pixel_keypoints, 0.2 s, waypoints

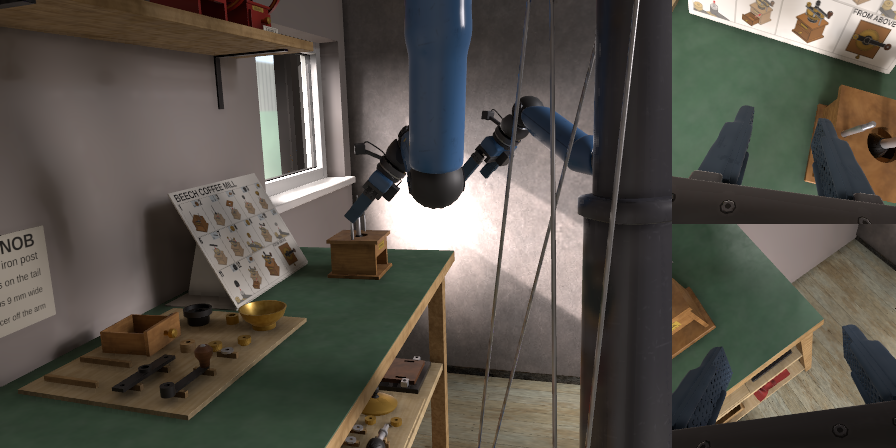R 370 -133 1596, -43 63 65, 74 -16 65, 94. L 44 -26 1423, -60 73 32, 24 -22 94, 50. Base. Camera 1219, -6 -98 -18

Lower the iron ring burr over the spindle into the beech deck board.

R664376500 L538429470508481476501494457 B500500500
